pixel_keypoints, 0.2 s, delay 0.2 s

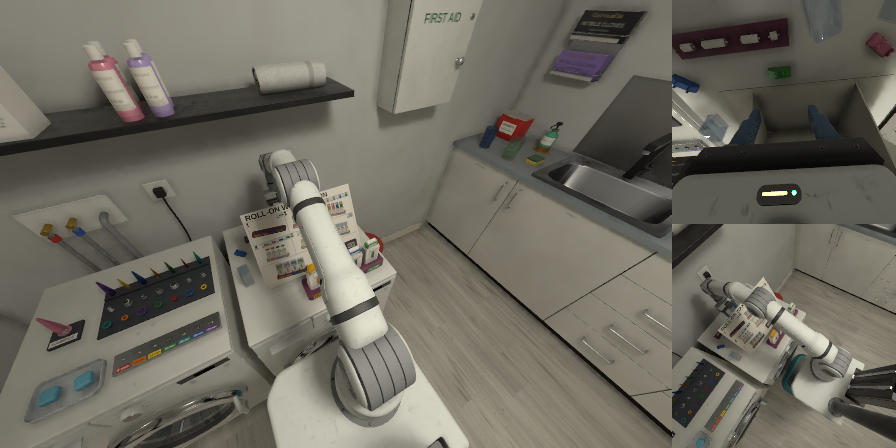R -217 -37 951, 14 86 49, 90 -32 31, 68. Base. Camera 787, 0 -70 -71

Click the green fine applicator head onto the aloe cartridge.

R443466566440507555459499553
